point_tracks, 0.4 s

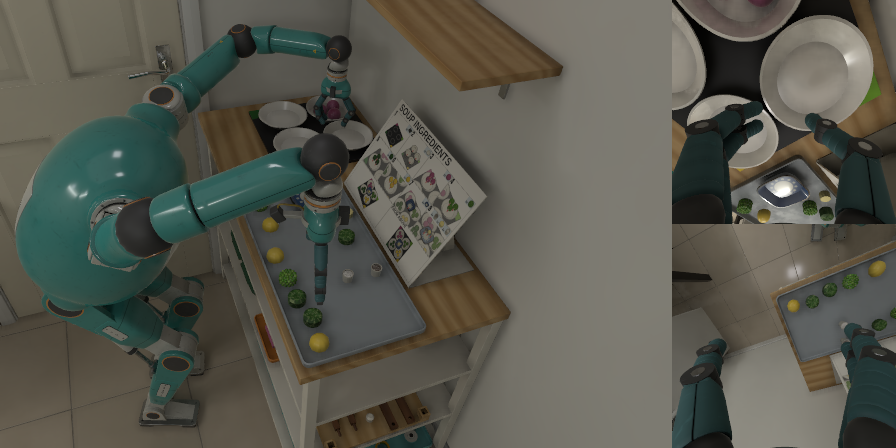R -32 69 975, -7 72 70, -7 -70 71, 126, tips 0 -75 146, 12 74 147, -12 74 147. L -7 -321 1687, -6 71 70, 96 25 -16, 47, tips 0 32 145, 12 -31 146, -12 -31 147. Base. Camera 1039, 7 -72 -69
0: (320.3, 212.9, 0.891)
1: (319.0, 294.4, 0.923)
2: (315.4, 232.8, 1.027)
3: (0.000, -0.075, 0.146)
4: (0.012, 0.074, 0.147)
5: (-0.012, 0.074, 0.147)
10: (335.3, 84.4, 1.603)
11: (343.1, 121.3, 1.682)
12: (322.5, 116.7, 1.692)
13: (0.000, 0.032, 0.145)
14: (0.012, -0.031, 0.146)
15: (-0.012, -0.031, 0.147)
base: (0.000, 0.000, 0.000)

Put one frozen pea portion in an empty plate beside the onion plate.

0: (320.3, 213.0, 0.891)
1: (319.1, 294.5, 0.923)
2: (315.5, 232.8, 1.027)
10: (335.2, 103.6, 1.528)
11: (343.5, 141.1, 1.608)
12: (321.4, 136.9, 1.615)
13: (0.000, 0.033, 0.145)
